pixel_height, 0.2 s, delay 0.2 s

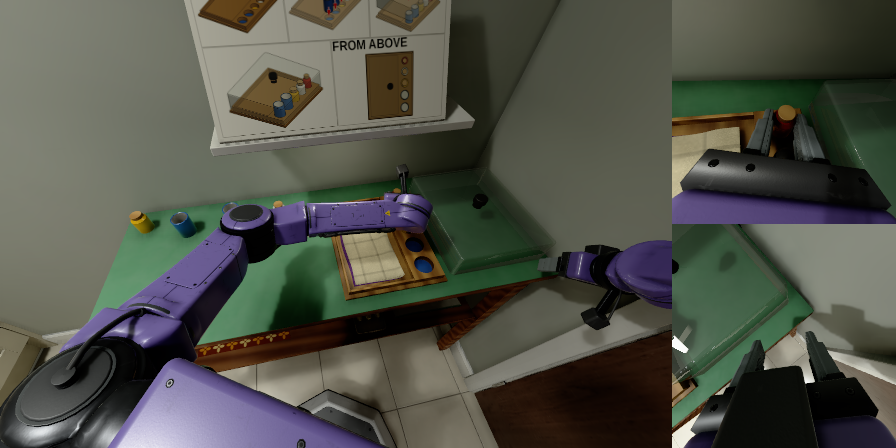R 494 492 282, 18 84 51, 95 0 -32, 60. L 179 528 547, 7 55 83, 100 0 -9, 31. Base. Head 19 50. Camera 583, 0 77 64, 100 0 0

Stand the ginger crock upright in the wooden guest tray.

R561269090 L395197049499500501515 B500500500
